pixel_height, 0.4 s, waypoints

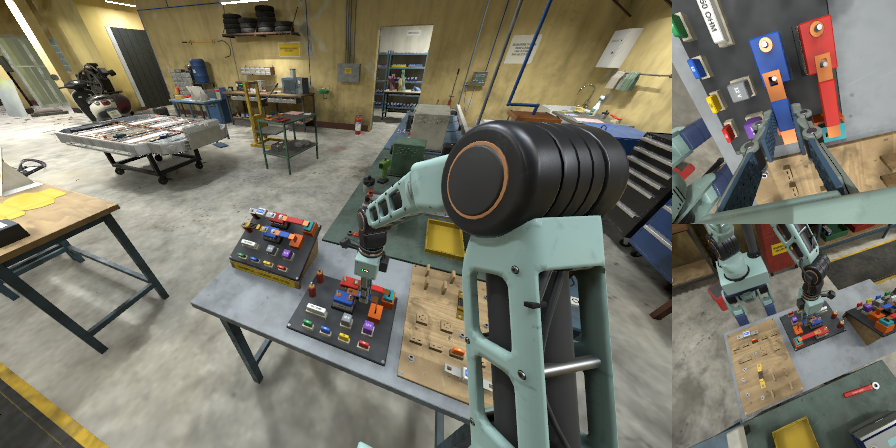R 92 587 435, 0 100 -1, 36 0 93, 22. Base. Camera 691, 0 59 81, 100 0 0

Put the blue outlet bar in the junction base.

R364295091501500500478 B500500500
